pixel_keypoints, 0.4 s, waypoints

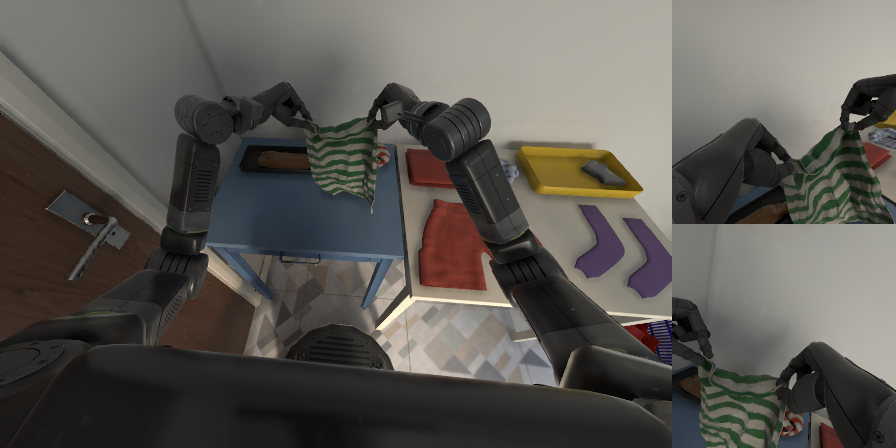R 83 -239 519, -44 5 89, 0 -100 5, 0, tips 13 41 123, 18 50 123, 6 45 63, -10 43 56, -22 41 51. L -69 -243 527, 61 18 77, -25 97 -3, 0, tips 15 -38 125, 17 -52 126, 6 -45 63, -10 -43 56, -22 -42 51. Base. Head 5 55. Camera 1373, 0 -54 -84

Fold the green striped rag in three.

R573301499t504512495i500491496m500500500r500500500l500500500 Lt505461479i508537477m500500500r500500500l501501501
